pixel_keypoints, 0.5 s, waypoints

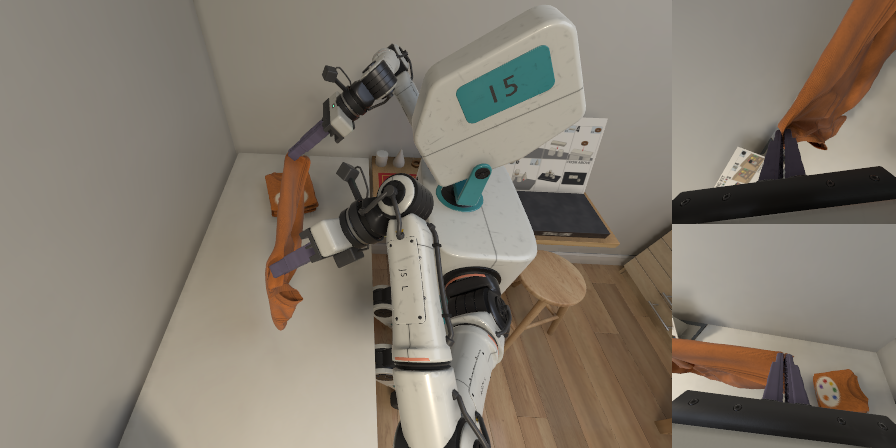R -103 -176 763, -75 48 46, -4 -72 70, 4. L -99 79 550, -75 43 50, 52 -10 85, 4. Base. Camera 1675, 1 -64 -77

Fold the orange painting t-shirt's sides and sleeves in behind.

R500351506467401517466395510 L502532522459570520452575530 B500500500
